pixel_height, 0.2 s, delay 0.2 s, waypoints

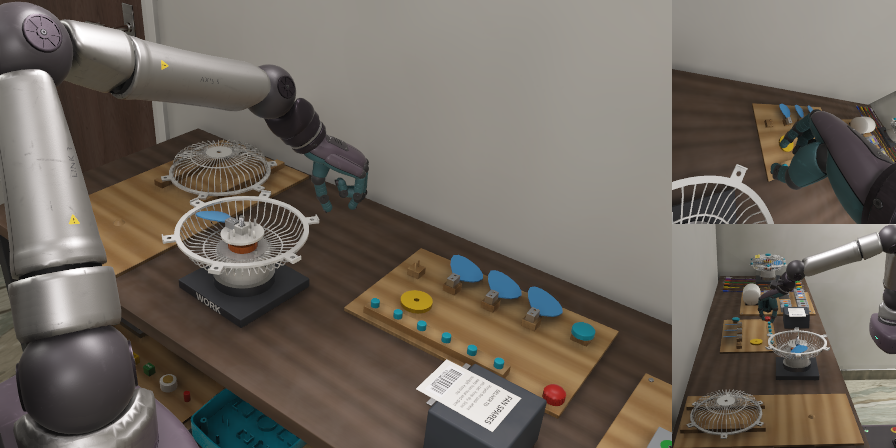R 24 580 1025, 0 100 3, 98 -1 21, 14, tips 15 26 125, 15 67 126, 6 43 74, -10 40 66, -21 39 60. Base. Camera 751, 2 52 86, 100 -3 0

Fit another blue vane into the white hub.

R388214151499539501500t500500500i500500500m500500500r500500500l500500500 B500500500
